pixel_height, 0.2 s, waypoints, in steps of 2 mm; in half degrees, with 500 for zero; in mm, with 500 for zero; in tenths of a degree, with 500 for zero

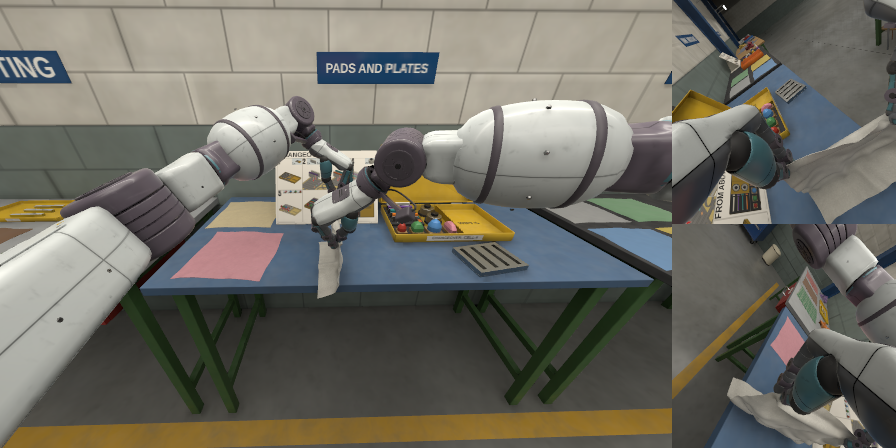R -2 297 460, 1 92 39, -100 0 3, 0, tips 15 54 151, 30 60 154, 6 66 155. L 2 265 670, 0 100 0, -100 0 1, 0, tips 18 -53 153, 33 -59 154, 7 -63 155. Base. Camera 1300, 0 48 88, 100 0 0

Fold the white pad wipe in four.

R341244494500500500500t508508498i499491497m501496498 L341199510500500500500t506474489i495516493m500511494 B500500500
